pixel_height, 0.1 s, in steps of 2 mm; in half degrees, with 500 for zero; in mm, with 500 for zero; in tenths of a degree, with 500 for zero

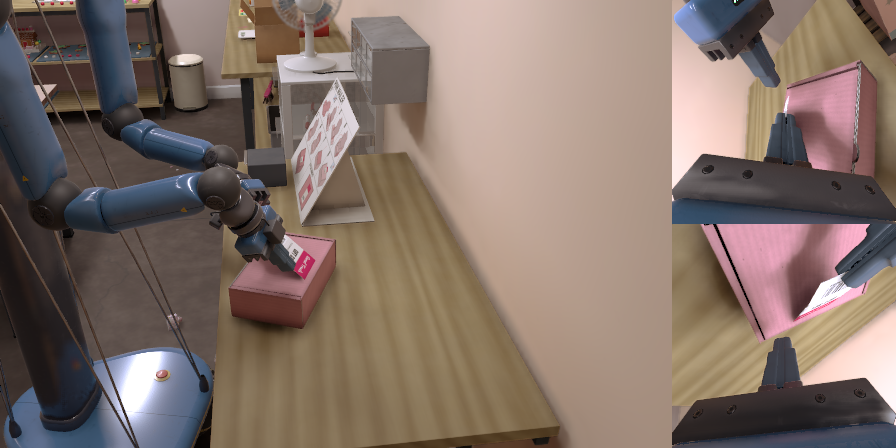R -104 672 1023, 46 86 23, 25 -38 89, 0. L -146 667 1122, 52 43 -74, -51 85 14, 0. Base. Camera 1569, 0 50 87, 100 1 0

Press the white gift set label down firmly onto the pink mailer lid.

R289260447 L265243441500500500501 B500500500
